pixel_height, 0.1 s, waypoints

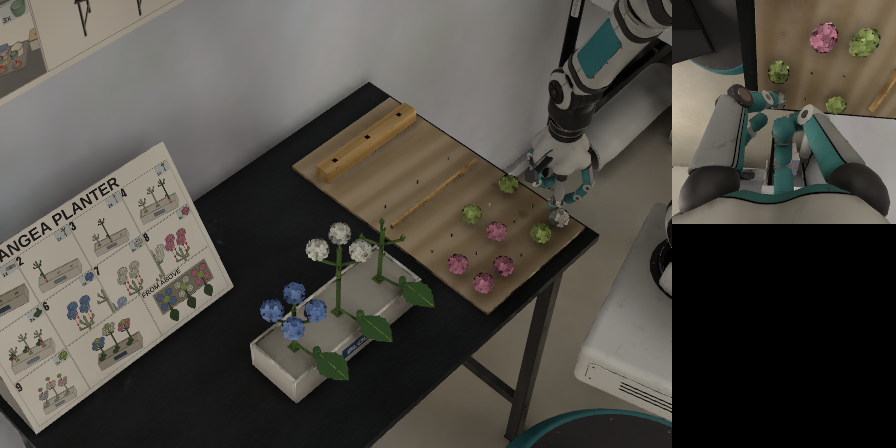R 382 1434 1304, -1 100 -1, 6 1 100, 35, tips 0 -24 147, -11 5 125, 18 25 147, 12 -18 98, -29 -10 147. Base. Camera 1545, 0 76 65, 100 0 0

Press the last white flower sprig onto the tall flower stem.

R560205066500501499499t500500500i499500499m500500500r499501503l500500500 B500500500
